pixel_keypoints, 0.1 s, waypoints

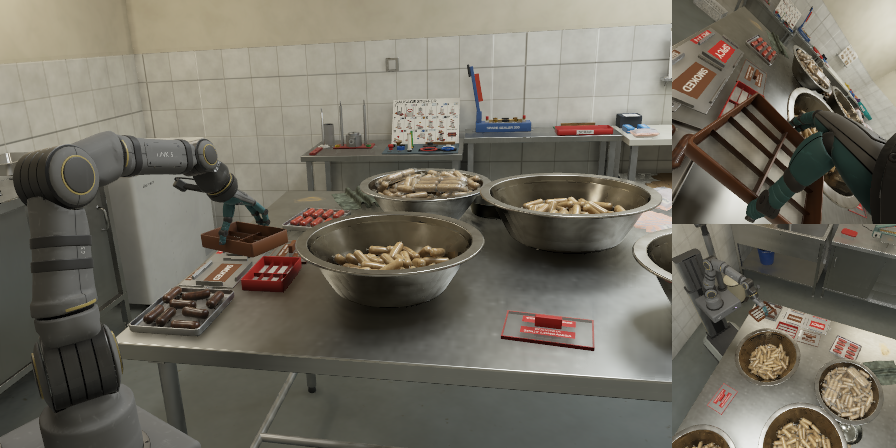R -196 22 1244, 6 95 31, 62 -28 74, 81, tips 12 -20 98, 18 97 100, 4 96 102. Base. Camera 1433, -6 -95 -30

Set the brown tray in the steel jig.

R401432500390524500424504500t500505501i499492503m500494501 B485688363
